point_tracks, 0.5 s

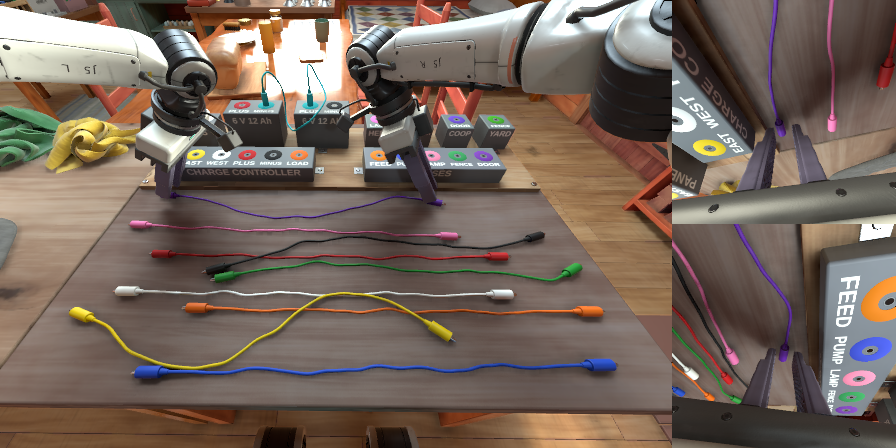R 184 -67 516, 51 67 54, 29 -72 63, 25. L -331 -76 517, -53 50 69, -15 74 -65, 25. Base. Head 0 49. Camera 378, 0 -66 -75
0: (406.2, 137.7, 0.452)
1: (427.4, 196.7, 0.502)
2: (428.8, 182.2, 0.530)
10: (173.7, 141.3, 0.434)
11: (161.0, 192.2, 0.502)
12: (173.8, 177.5, 0.532)
base: (0.000, 0.000, 0.000)
head: (0.002, 0.850)

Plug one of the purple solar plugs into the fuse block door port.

0: (410.6, 147.9, 0.463)
1: (430.7, 204.6, 0.514)
2: (432.0, 190.1, 0.542)
10: (172.1, 150.6, 0.451)
11: (160.5, 198.5, 0.520)
12: (173.0, 183.9, 0.549)
